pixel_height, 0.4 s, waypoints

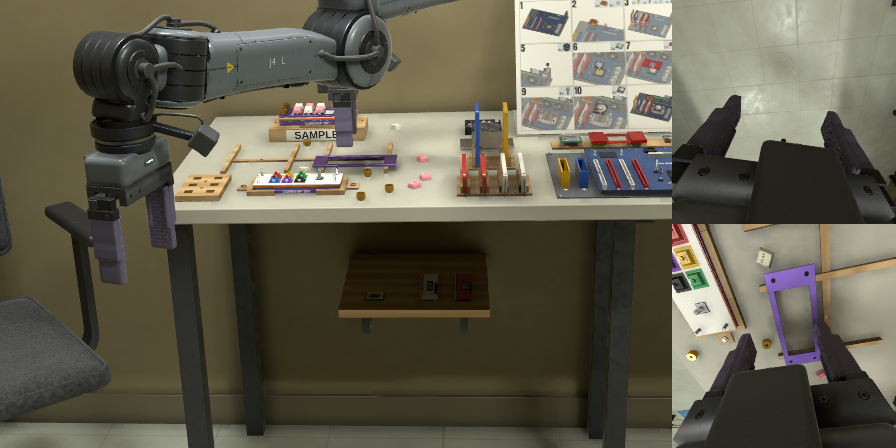R -7 547 1929, 0 100 1, 10 -1 99, 71. L -237 447 1135, 0 100 0, 37 0 93, 94. Base. Camera 616, -2 35 94, 100 5 0

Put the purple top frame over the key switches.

R353134062500499500500 L138253169 B500500500
